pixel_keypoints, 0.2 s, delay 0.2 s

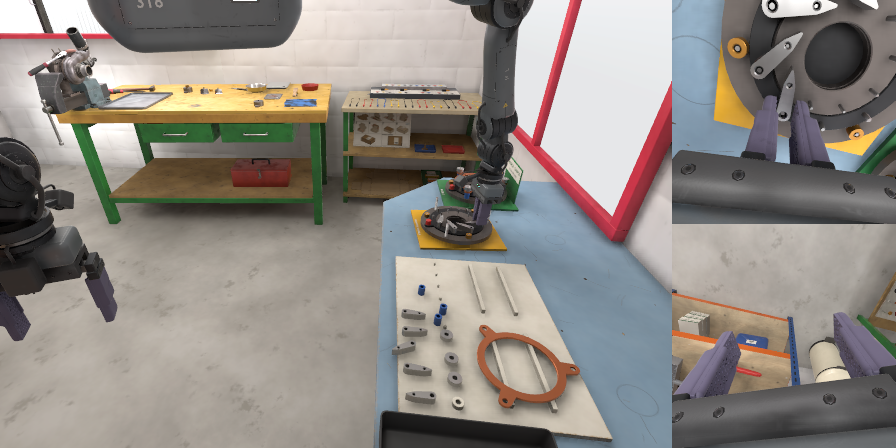R -358 124 486, 1 86 52, 95 -16 25, 94. L 424 -16 1081, 1 86 52, -6 -51 86, 17. Base. Camera 613, -1 -86 -52

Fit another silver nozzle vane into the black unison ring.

R190526500 L650420466639473472643484464 B500500500
